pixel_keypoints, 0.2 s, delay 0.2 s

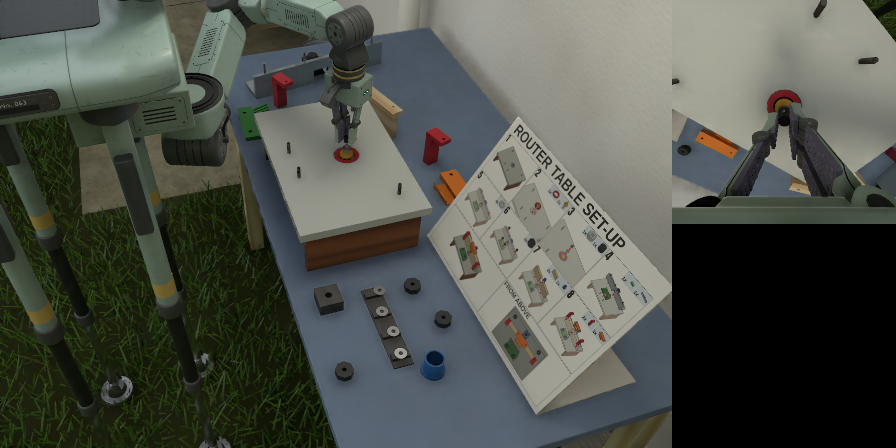R 25 -193 1386, 0 70 71, -81 -41 41, 13. Base. Camera 1030, 1 -70 -71

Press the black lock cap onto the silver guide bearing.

R511295501516370502505363500 B500500500
